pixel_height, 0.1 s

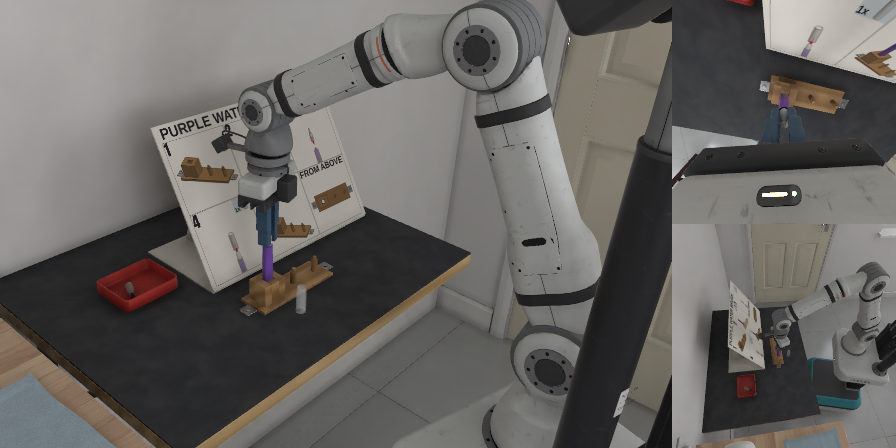R -83 581 1001, 0 100 0, 39 0 92, 11. Camera 709, 3 48 88, 100 -5 0

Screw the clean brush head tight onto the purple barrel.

R267235128500500500524
